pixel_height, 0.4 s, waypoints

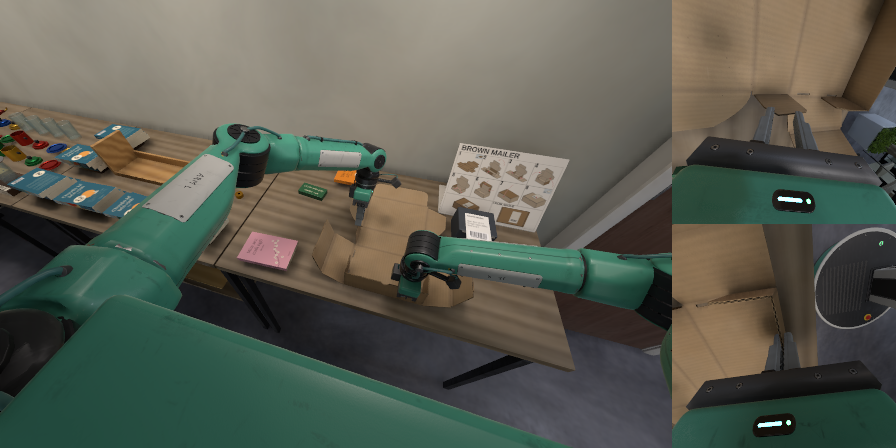R 186 654 293, -1 100 1, -28 1 -96, 3. L 78 618 532, -10 94 -32, -27 -33 -90, 29. Base. Camera 711, 0 77 64, 100 0 0

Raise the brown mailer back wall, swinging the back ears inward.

R400292049499500500499 L355228102527501492495 B500500500
